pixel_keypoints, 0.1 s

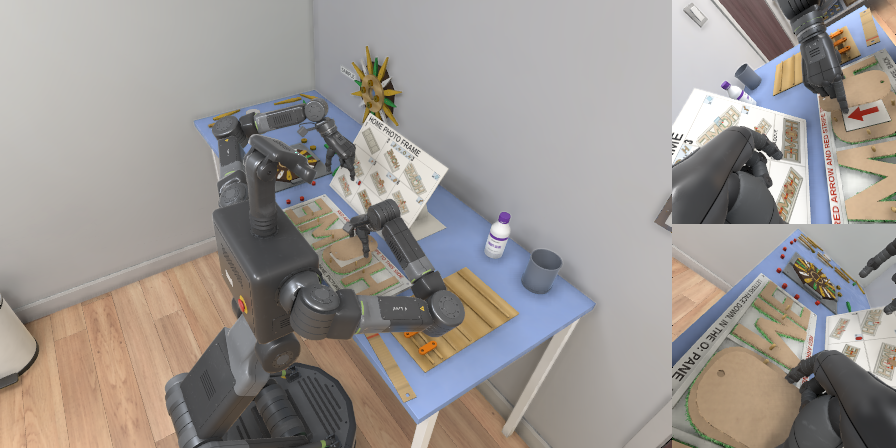R 72 64 1419, 0 76 65, -43 -58 69, 56, tips 15 -2 125, 15 94 126, 6 45 63, -10 42 57, -22 42 51. L 16 -173 1507, 0 75 66, -82 -37 43, 56, tips 15 2 124, 15 -95 125, 6 -44 74, -10 -40 66, -21 -39 60. Base. Camera 1068, 0 -75 -66

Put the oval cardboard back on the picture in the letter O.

R516484518520535522510519513t501511501i500489501m500500500r500500500l501499501 L504376500495418499512427502t500500500i500500500m500500500r500500500l500500500 B500500500
